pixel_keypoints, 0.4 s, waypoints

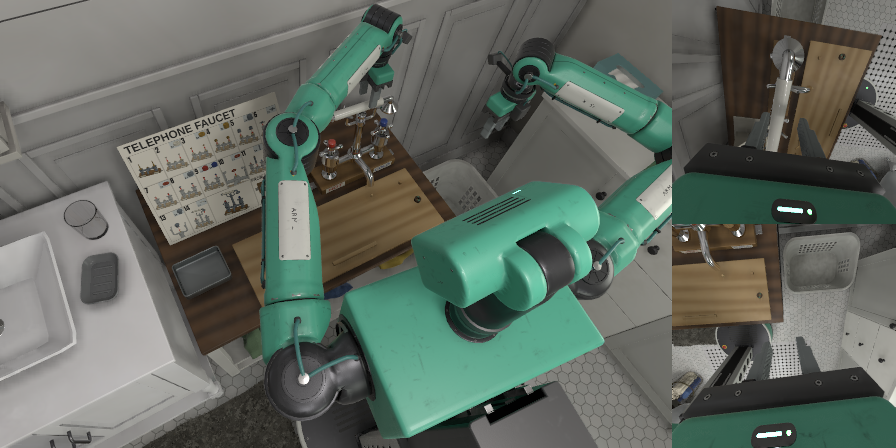R 390 -238 1038, -7 46 89, 81 -49 32, 36. L 84 -334 1090, -7 47 88, 45 80 -39, 42. Base. Camera 1141, 7 -46 -88

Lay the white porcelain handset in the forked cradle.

R676304499 L531279445530348450518323451
